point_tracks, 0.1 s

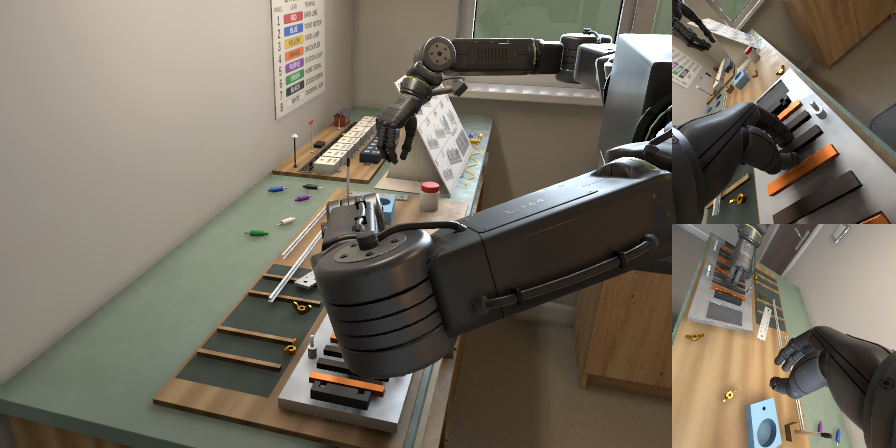R 120 -132 1136, 0 91 41, -79 25 -56, 16, tips 12 25 104, 20 53 105, 5 54 105, -8 33 56, -18 33 49. L 66 124 890, 1 92 40, -26 39 -88, 15, tips 13 -25 104, 20 -53 105, 5 -53 104, -9 -36 47, -18 -35 43. Base. Camera 514, 0 -91 -41
0: (399.6, 93.1, 1.088)
1: (403.6, 153.4, 1.146)
2: (390.2, 156.8, 1.126)
3: (0.012, 0.025, 0.104)
4: (0.020, 0.053, 0.105)
5: (0.005, 0.054, 0.105)
6: (-0.008, 0.033, 0.056)
7: (-0.018, 0.033, 0.049)
10: (379.8, 232.5, 0.842)
11: (376.2, 310.2, 0.875)
12: (380.7, 298.6, 0.905)
13: (0.013, -0.025, 0.104)
14: (0.020, -0.053, 0.105)
15: (0.005, -0.053, 0.104)
16: (-0.009, -0.036, 0.047)
17: (-0.018, -0.035, 0.043)
base: (0.000, 0.000, 0.000)

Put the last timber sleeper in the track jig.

0: (399.6, 93.2, 1.088)
1: (406.7, 152.6, 1.152)
2: (386.8, 157.6, 1.122)
3: (0.012, 0.006, 0.106)
4: (0.017, 0.075, 0.107)
5: (0.004, 0.040, 0.087)
6: (-0.009, 0.033, 0.056)
7: (-0.018, 0.034, 0.049)
10: (379.8, 232.7, 0.843)
11: (376.2, 310.3, 0.875)
12: (380.7, 298.9, 0.906)
13: (0.013, -0.026, 0.105)
14: (0.020, -0.053, 0.106)
15: (0.005, -0.055, 0.105)
17: (-0.018, -0.035, 0.042)
